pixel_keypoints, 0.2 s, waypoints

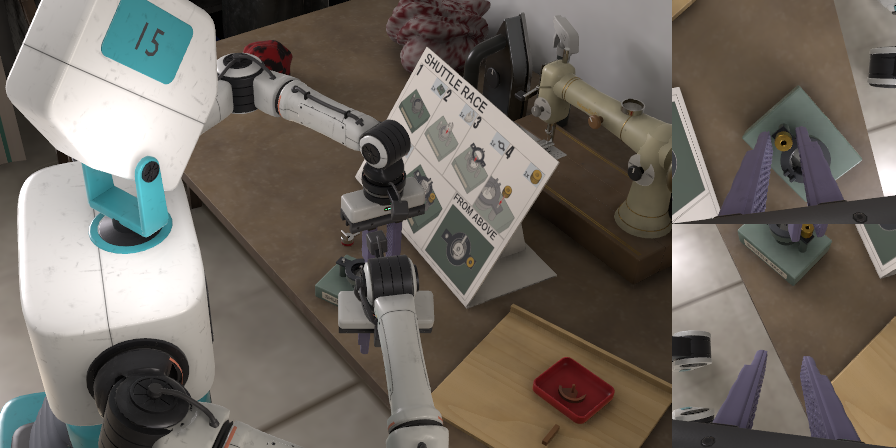R 68 181 1479, 0 42 91, 100 0 0, 37. L 75 78 1656, 0 77 64, -92 25 -30, 27. Camera 1189, 0 -77 -63

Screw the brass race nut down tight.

R547637500525677500562677500 L545485500532573500556562500
